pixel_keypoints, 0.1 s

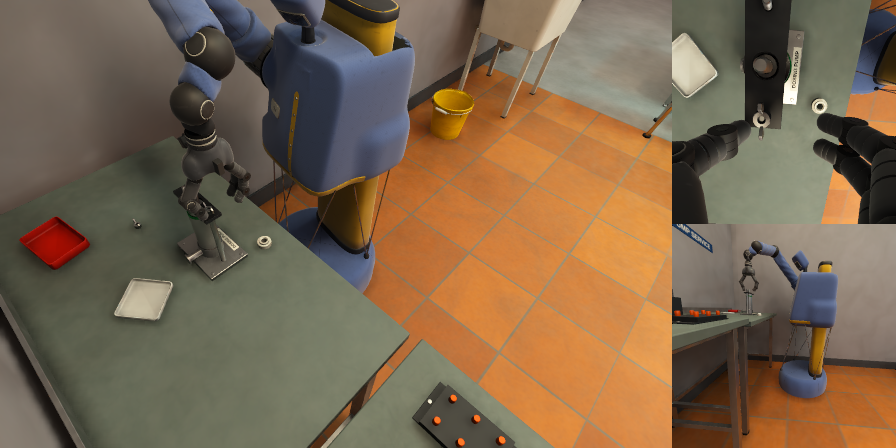R -274 -49 916, -4 65 76, 68 -54 50, 68, tips 0 -47 175, 15 44 174, -15 44 174. Base. Camera 1697, 4 -65 -76

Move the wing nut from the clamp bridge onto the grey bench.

R365415499364484505387462494t500512484i500488486m500488486
